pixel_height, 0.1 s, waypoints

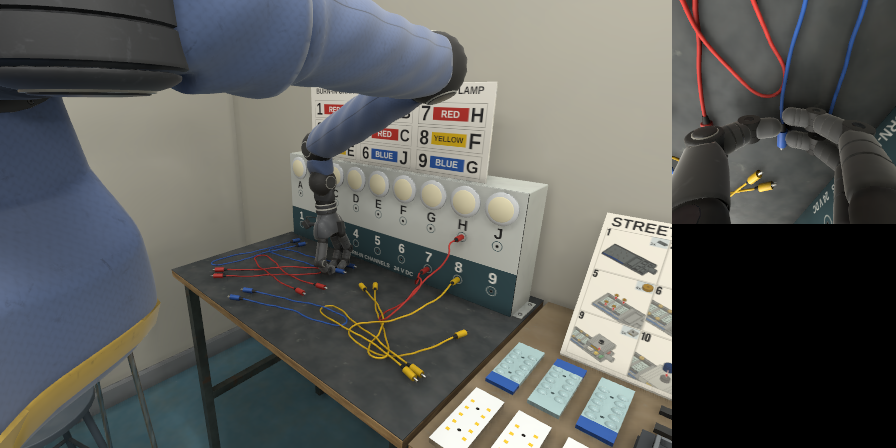R -10 504 1038, 11 99 -6, 53 -1 85, 2, tips 0 -15 158, 15 7 159, -15 13 159. Base. Camera 511, 0 33 94, 100 1 0

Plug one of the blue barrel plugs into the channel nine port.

R333263029500498501498t500506497i500496499m500497499 B500500500
